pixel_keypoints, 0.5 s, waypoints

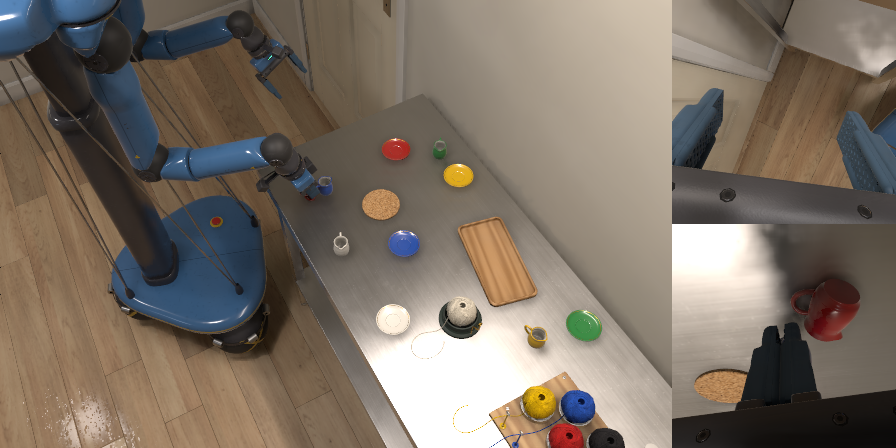R -62 -86 1753, 34 39 86, -53 -67 51, 4. L -134 -412 1943, 55 55 63, -70 72 -2, 94. Base. Camera 1441, -6 -57 -82

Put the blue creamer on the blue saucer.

R488424464507466463505458462 L428243500 B500500500
